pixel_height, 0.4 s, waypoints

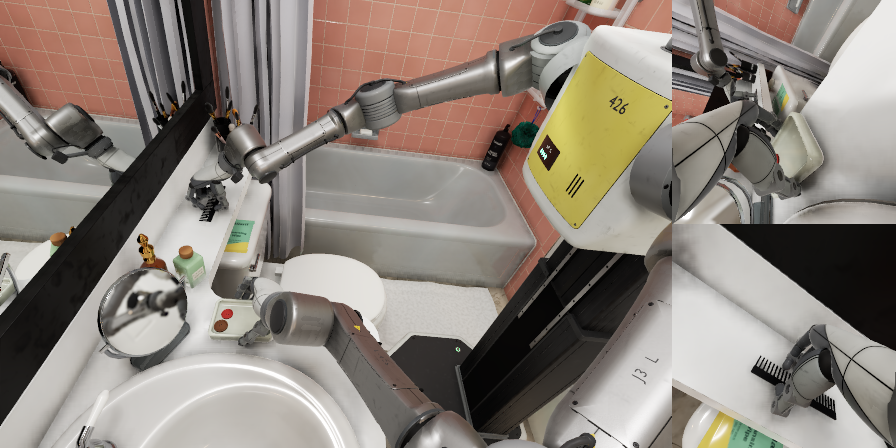R -278 655 739, 0 100 -4, -100 0 4, 14, tips 16 30 122, 18 71 124, 7 48 70, -11 46 62. L -108 640 393, -53 85 -3, 10 3 -99, 82, tips 11 -5 134, 26 -103 137, 7 -104 136, -11 -100 131. Camera 660, 8 67 74, 99 -11 0

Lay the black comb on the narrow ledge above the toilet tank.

R209208005500500500501t500499500i500501500m500500500r500499500 L248318020500500500500t500501500i500499500m500499500r500500500
